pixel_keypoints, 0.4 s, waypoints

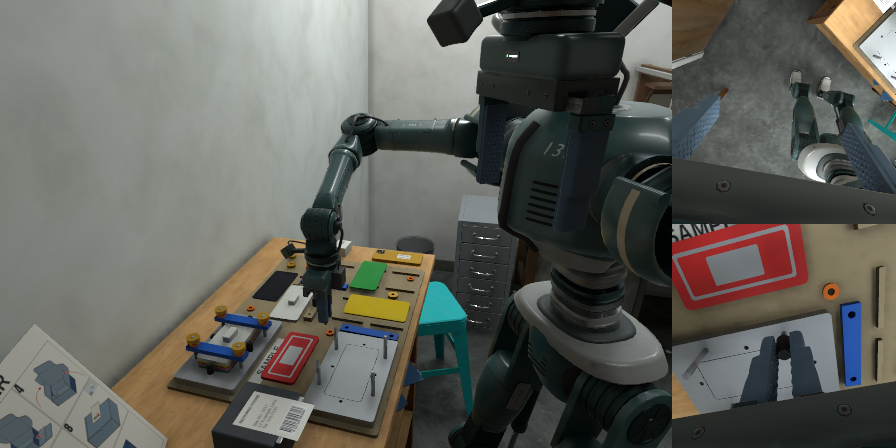R -23 192 951, 4 92 39, 31 -38 87, 12. L 159 -29 378, 3 92 38, -18 -37 91, 110. Base. Camera 649, -3 -92 -39

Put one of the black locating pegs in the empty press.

R492599446494680453497671443 L706220500 B500500500
